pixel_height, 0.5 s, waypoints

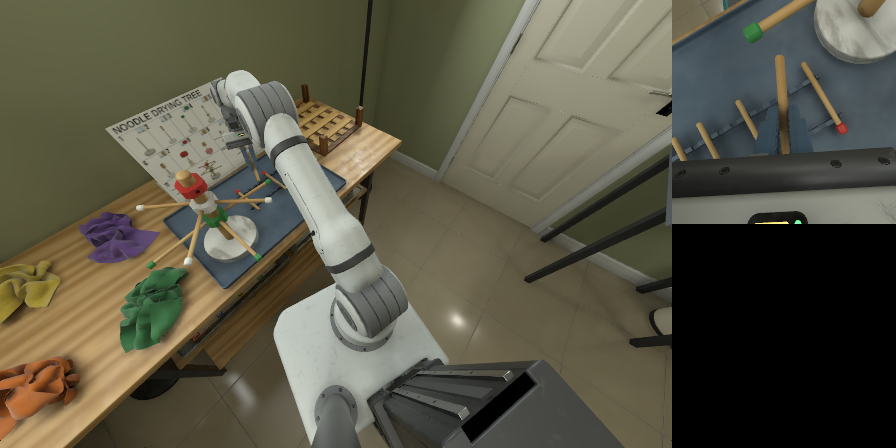R -286 541 595, 21 86 -46, -91 0 -41, 9. Base. Camera 673, 0 84 55, 100 0 0

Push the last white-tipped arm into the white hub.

R217168202497535499498 B500500500
